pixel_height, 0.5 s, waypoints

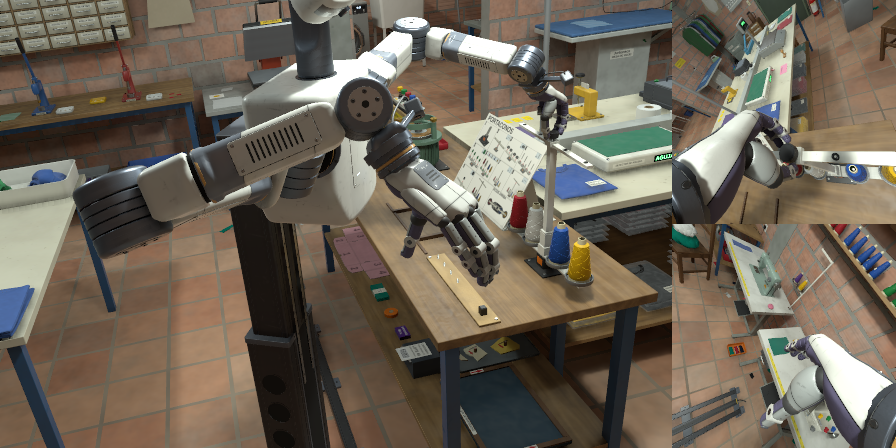R 105 415 717, 0 100 -1, 83 0 -56, 96, tips 15 -12 123, 21 106 124, 4 106 125, -13 107 122, -28 104 102. L 515 564 1591, 0 100 -1, -77 -1 -63, 33, tips 15 -23 124, 24 -71 126, 6 -71 125, -10 -40 66, -22 -40 59. Base. Camera 976, -4 44 90, 100 10 0

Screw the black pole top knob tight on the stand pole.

R447258561500500500500t500500500 L552130413500462500501t500500500i500500500m500500500r500500500l501501501 B500500500
